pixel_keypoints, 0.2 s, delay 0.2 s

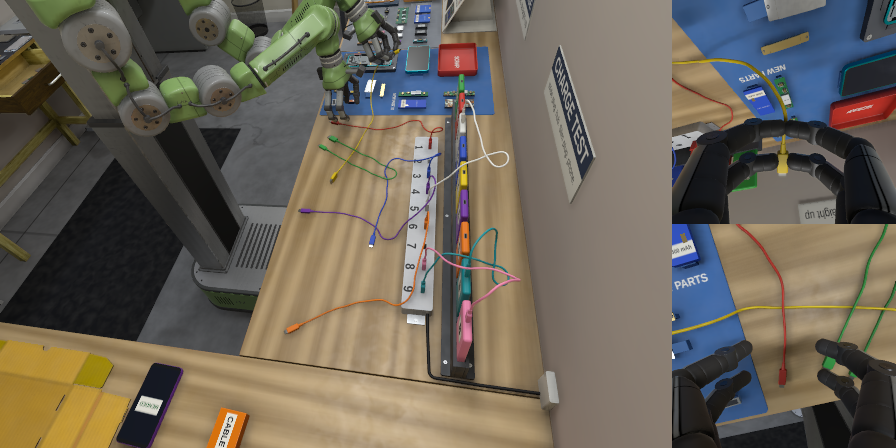R 31 -338 1143, 27 63 73, -39 76 -52, 63, tips 19 -39 141, 18 40 141, -18 45 143, -18 -45 143. L 164 -494 1145, 65 57 50, 42 -82 39, 0, tips 18 6 130, 18 -5 131, -18 -13 129, -18 11 130. Base. Camera 756, -14 -61 -78

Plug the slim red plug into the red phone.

R498287525510326529498354526t500499501i500500500m500495499r500504499 L529200500t500478480i500532468m500530475r500469473 B500500500
